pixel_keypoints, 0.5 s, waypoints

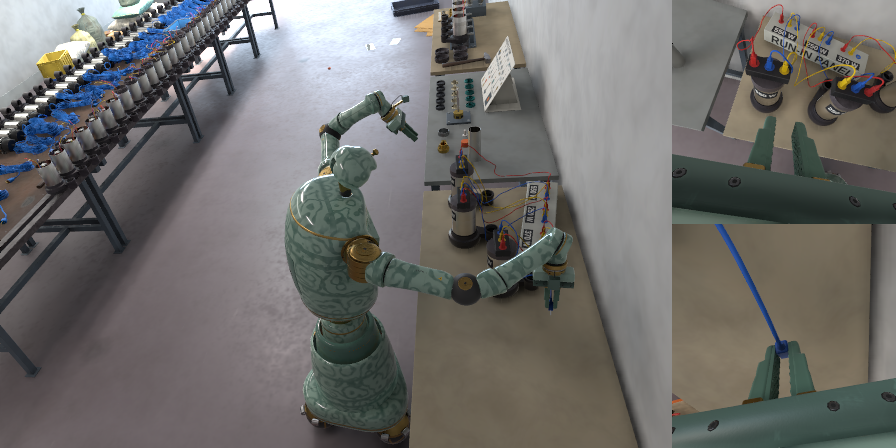R 651 241 1585, 11 89 44, 95 3 -31, 12. L 310 -347 2069, 75 57 33, -14 62 -77, 20. Base. Camera 1428, -17 -78 -61

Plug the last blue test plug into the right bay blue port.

R720526460716561484723563484 L555339500 B500500500
